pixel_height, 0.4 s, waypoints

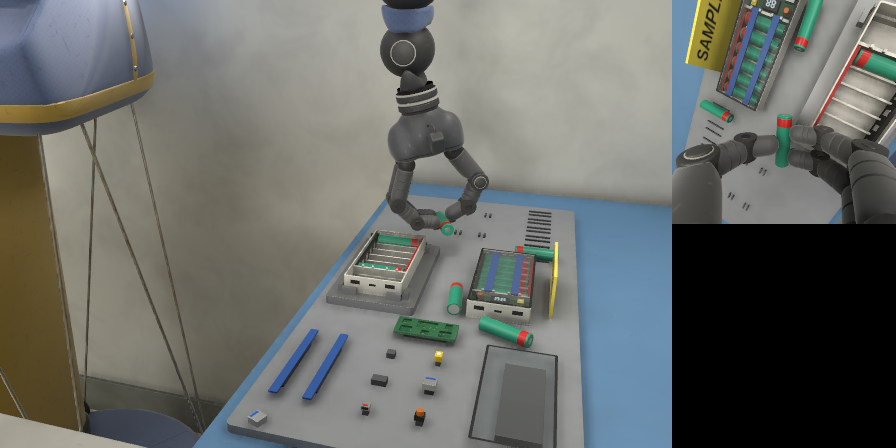R 163 364 958, 24 97 -3, -97 24 -6, 11, tips 0 -18 159, 15 15 161, -15 15 160. Base. Camera 433, 0 36 93, 100 0 0

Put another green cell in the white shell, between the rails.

R419223069498431501489t500504497i500497498m500497499 B500500500
